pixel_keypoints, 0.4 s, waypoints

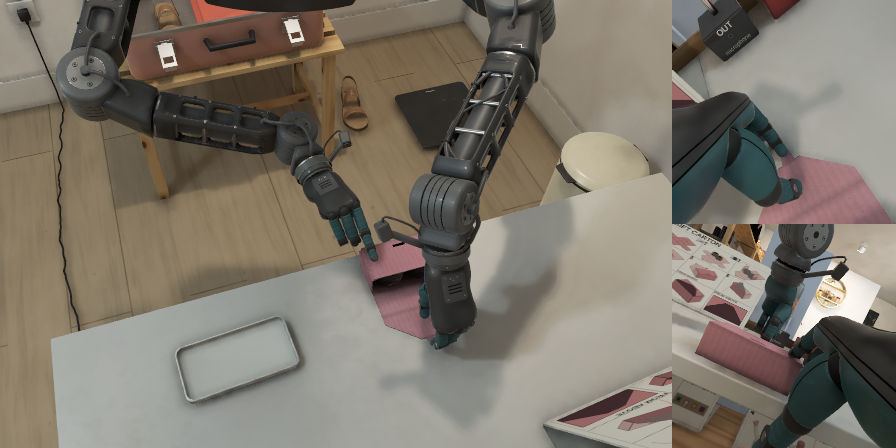R 44 38 1067, 39 88 27, 24 19 -95, 69, tips 15 -9 124, 15 106 123, 6 44 74, -10 40 66. L 143 153 970, -8 45 89, -29 -87 41, 17, tips 15 -26 125, 14 -72 126, 6 -44 74, -10 -40 66. Base. Camera 1723, 1 -61 -80

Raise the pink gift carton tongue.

R497441506518528502531544517t500500500i499488503m500499499r500500500 L610598499589630496594648503t500500500i501511498m500500500r500500500 B500500500
